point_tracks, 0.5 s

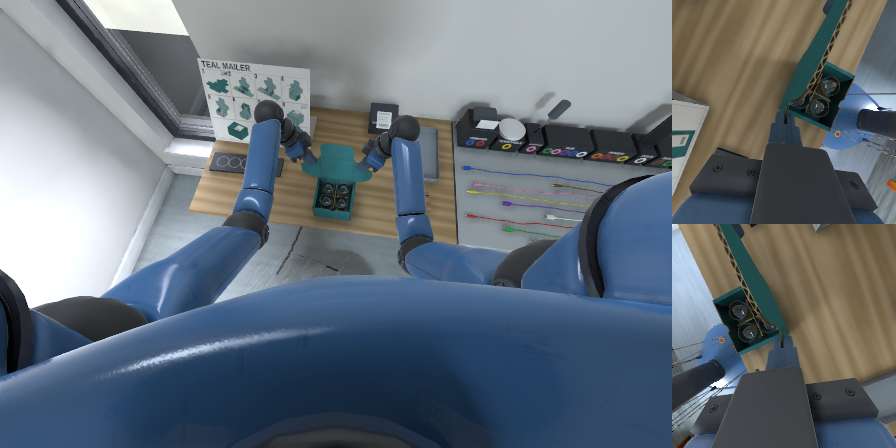R 87 -192 836, -39 20 90, 38 -85 36, 2. L -82 -215 844, 42 31 85, 11 91 -39, 2. Base. Camera 1667, 0 -37 -93
0: (381.1, 148.9, 0.728)
1: (359.9, 168.2, 0.832)
2: (362.2, 163.2, 0.840)
10: (290.5, 138.3, 0.742)
11: (311.0, 162.3, 0.840)
12: (310.6, 157.1, 0.849)
base: (0.000, 0.000, 0.000)

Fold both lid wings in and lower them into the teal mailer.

0: (376.4, 158.7, 0.717)
1: (357.3, 171.1, 0.828)
2: (361.8, 166.7, 0.834)
10: (292.6, 149.2, 0.729)
11: (313.1, 166.1, 0.836)
12: (310.2, 160.9, 0.843)
